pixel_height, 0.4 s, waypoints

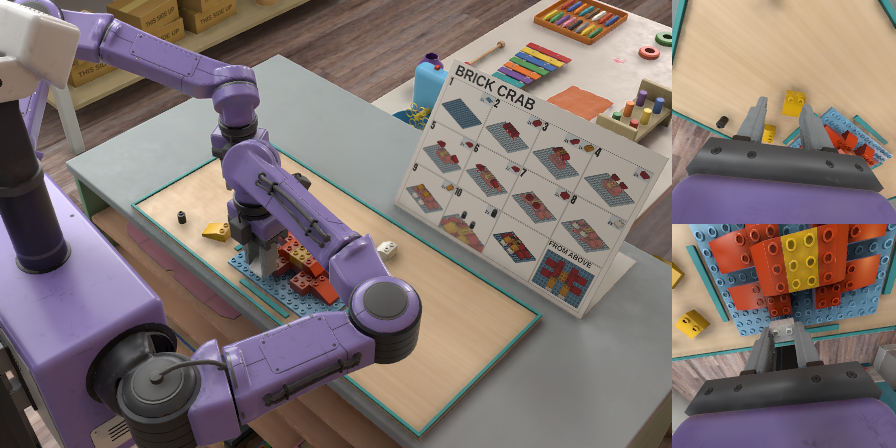R -128 943 911, 0 100 0, 72 0 -69, 30. L -171 935 1105, 1 100 0, 96 -1 -29, 46. Base. Camera 1004, 0 68 73, 100 0 0

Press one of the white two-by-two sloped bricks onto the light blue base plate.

R261262055500499500470 L244183069500500500500 B500500500
